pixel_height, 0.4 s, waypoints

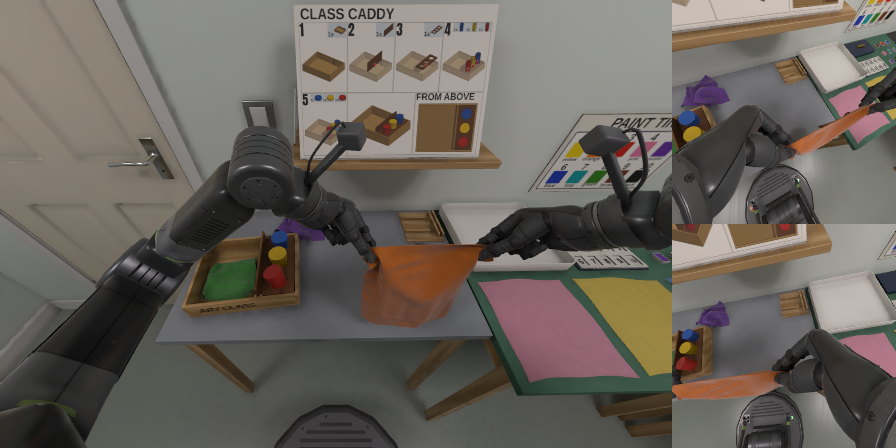R 252 312 254, -66 75 -5, 35 37 86, 0, tips 14 39 125, 24 47 125, 7 49 126, -10 43 56, -22 42 50. L 54 312 251, 55 73 -40, -16 -37 -91, 0, tips 16 -39 126, 25 -49 125, 7 -49 127, -10 -43 56, -22 -42 51. Base. Head 0 42. Camera 611, 0 70 72, 100 0 0

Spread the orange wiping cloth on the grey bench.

R484252300510500520500t502514495i498495498m499494497r500500500l500500500 L368253300500500498500t500485495i498506498m499508496r500500500l501501501 B500500500
